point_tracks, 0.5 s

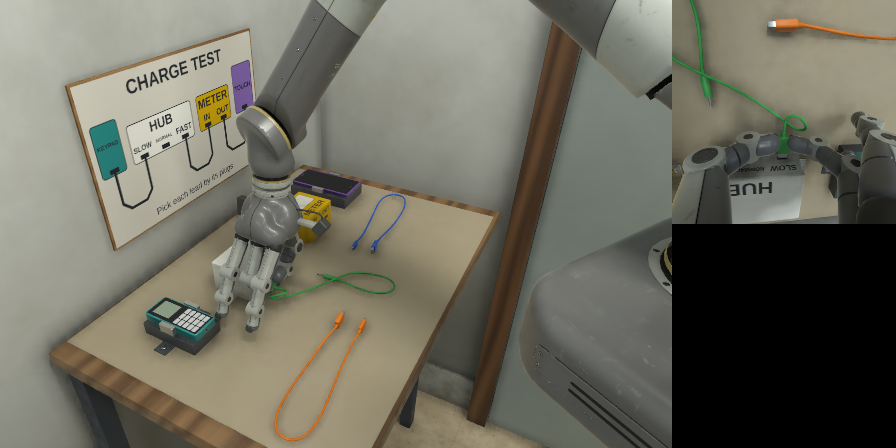R -111 106 869, -5 89 45, -47 37 -80, 8, tips 0 -17 159, 30 96 176, 0 14 161, -30 95 176. Base. Camera 591, 0 -84 -54
0: (270.7, 222.1, 0.815)
1: (275.5, 280.4, 0.880)
2: (266.2, 288.0, 0.858)
3: (0.000, -0.017, 0.159)
4: (0.030, 0.096, 0.176)
5: (0.000, 0.014, 0.161)
6: (-0.030, 0.095, 0.176)
base: (0.000, 0.000, 0.000)

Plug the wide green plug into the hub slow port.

0: (268.4, 221.7, 0.817)
1: (272.1, 280.9, 0.879)
2: (265.4, 286.3, 0.863)
3: (0.000, 0.000, 0.147)
4: (0.030, 0.095, 0.176)
5: (0.000, -0.014, 0.141)
